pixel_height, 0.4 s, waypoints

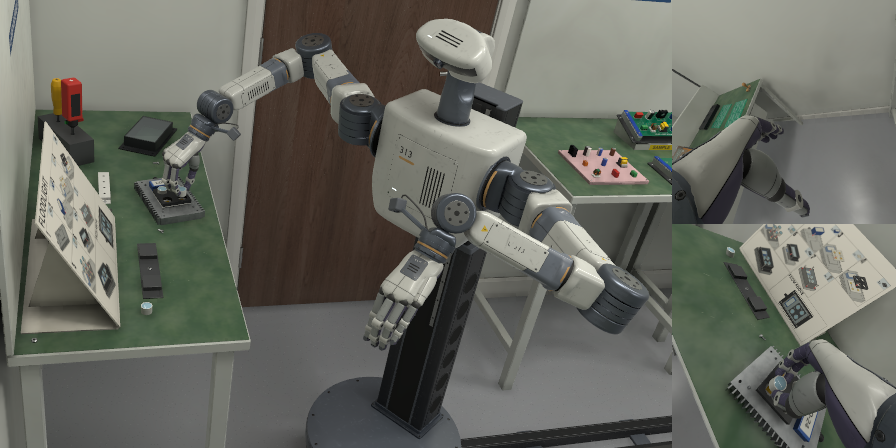R -243 1064 1780, 0 100 0, -70 0 -71, 16, tips 15 32 124, 24 64 125, 6 62 125, -10 43 56, -22 42 51. L 225 885 1109, 0 100 0, 64 0 77, 96, tips 15 12 123, 21 -106 124, 4 -106 125, -13 -107 122, -28 -104 102. Base. Camera 1130, 8 53 84, 99 -14 0

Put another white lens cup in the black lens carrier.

R181189057500500500485t501509498i499493498m500497499r500500500l501499501 L390321246 B500500500
